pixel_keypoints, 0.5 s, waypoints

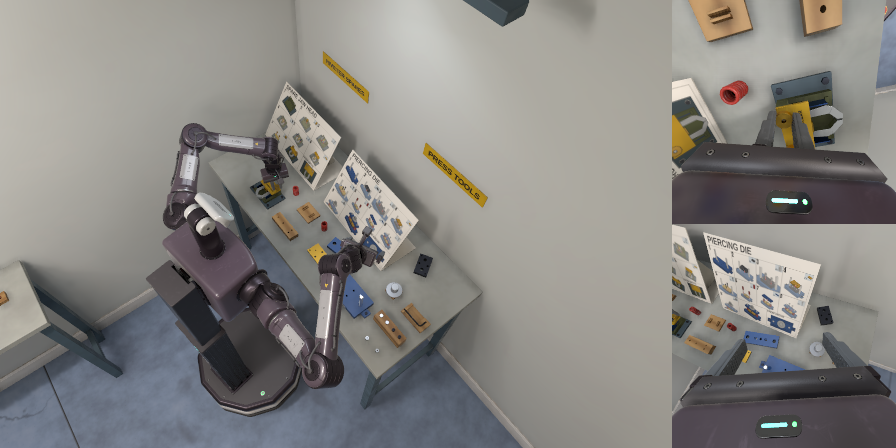R 102 78 1573, 29 -14 95, 89 39 -22, 110. L -264 -168 2064, -1 51 86, -94 28 -17, 22. Base. Camera 2591, 1 -52 -85

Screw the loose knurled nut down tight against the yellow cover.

R520543500512522500546544500 L437419499435445499446440500 B500500500
